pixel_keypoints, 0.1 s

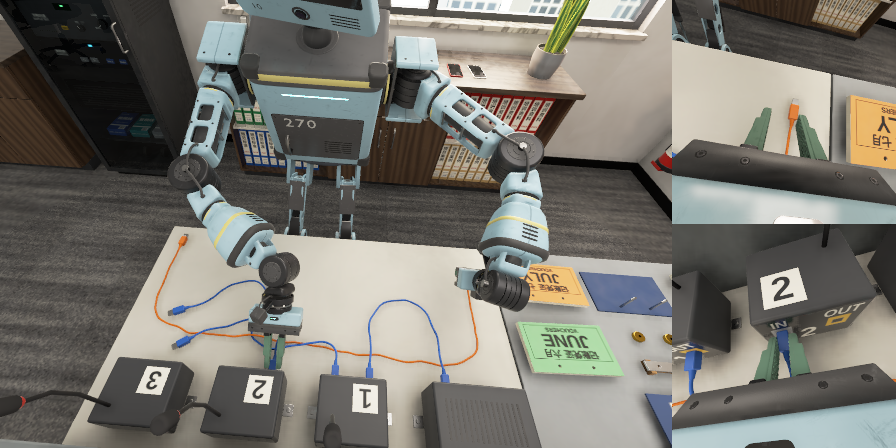R -139 305 695, -8 99 6, -100 -8 2, 15. L 355 134 847, 5 -1 100, 99 11 -5, 36. Base. Camera 789, 3 -64 -77

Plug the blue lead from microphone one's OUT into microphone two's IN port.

R441624500450704499424701499 L647585500 B500500500
